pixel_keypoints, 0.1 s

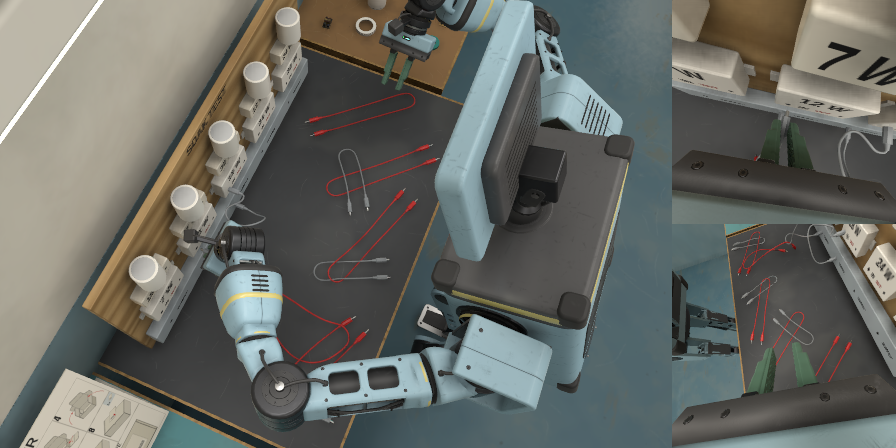R 130 -325 1380, -29 80 52, -89 -42 16, 24. L -278 64 1347, -47 12 87, 39 -86 33, 11. Base. Camera 1446, 1 -36 -93

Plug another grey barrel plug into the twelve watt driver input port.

R574211500 L388532502373533500369544503 B500500500
